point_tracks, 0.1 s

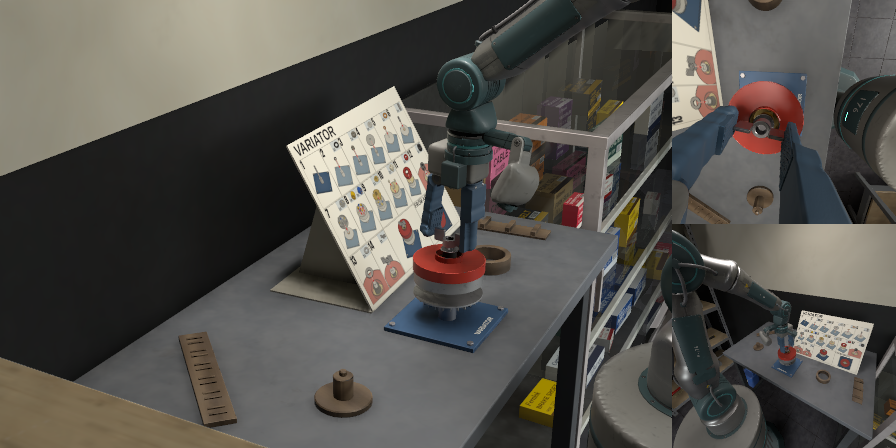R 195 26 1449, 2 92 38, 72 26 -64, 56. Base. Camera 719, -1 -93 -38
0: (467.0, 165.4, 1.403)
1: (444.1, 233.9, 1.473)
2: (484.7, 247.3, 1.424)
base: (0.000, 0.000, 0.000)

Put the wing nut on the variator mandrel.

0: (460.9, 167.9, 1.396)
1: (448.0, 235.3, 1.471)
2: (467.8, 251.7, 1.413)
